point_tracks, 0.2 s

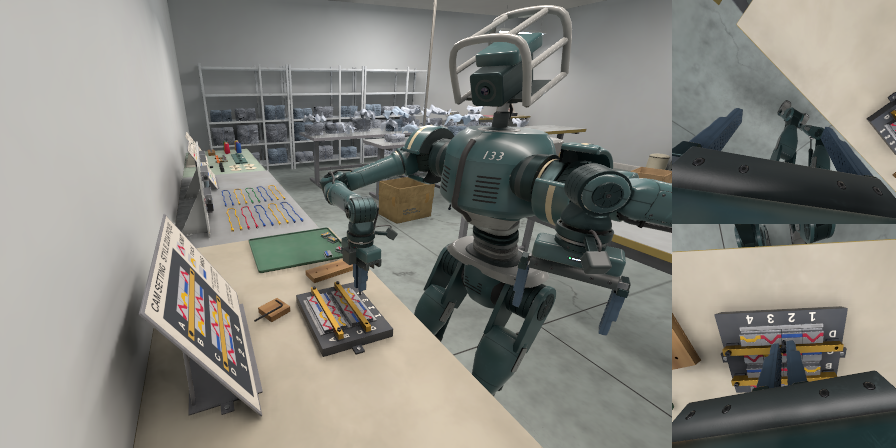R 63 159 871, 2 92 38, 53 32 -79, 9. L 366 143 546, 0 93 38, -80 -23 55, 110. Base. Camera 574, 0 -92 -38
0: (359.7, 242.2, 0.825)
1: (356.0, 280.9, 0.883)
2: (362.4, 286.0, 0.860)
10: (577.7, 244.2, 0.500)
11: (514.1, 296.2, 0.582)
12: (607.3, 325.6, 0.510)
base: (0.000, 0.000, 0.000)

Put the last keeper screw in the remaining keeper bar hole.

0: (362.6, 249.3, 0.790)
1: (358.2, 290.7, 0.841)
2: (365.0, 293.3, 0.830)
10: (577.9, 244.2, 0.500)
11: (514.2, 296.2, 0.582)
12: (607.3, 325.7, 0.510)
